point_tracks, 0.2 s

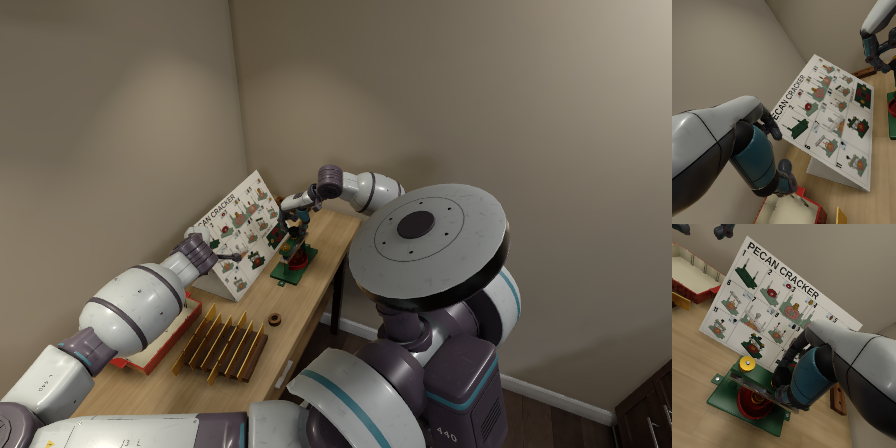R -150 18 1292, -7 77 63, -93 -28 23, 18, tips 15 32 153, 28 84 154, 9 56 87. L -399 100 1081, -25 55 80, 30 82 -48, 23, tips 24 -28 133, 25 -89 136, 9 -54 93. Base. Camera 1011, 6 -78 -63
0: (292.9, 200.8, 1.216)
1: (297.7, 229.5, 1.288)
2: (288.2, 226.6, 1.297)
3: (0.015, 0.032, 0.153)
4: (0.028, 0.084, 0.154)
5: (0.009, 0.056, 0.087)
10: (199.0, 235.5, 0.986)
11: (201.9, 263.0, 1.071)
12: (200.1, 250.5, 1.092)
13: (0.024, -0.028, 0.133)
14: (0.025, -0.089, 0.136)
15: (0.009, -0.054, 0.093)
base: (0.000, 0.000, 0.000)

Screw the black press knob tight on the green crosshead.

0: (292.9, 200.7, 1.215)
1: (296.0, 228.9, 1.288)
2: (290.0, 227.1, 1.294)
3: (0.026, 0.048, 0.149)
4: (0.025, 0.070, 0.150)
5: (0.009, 0.056, 0.086)
10: (199.0, 235.6, 0.985)
11: (201.9, 263.0, 1.071)
12: (200.1, 250.5, 1.091)
14: (0.025, -0.089, 0.135)
15: (0.009, -0.055, 0.092)
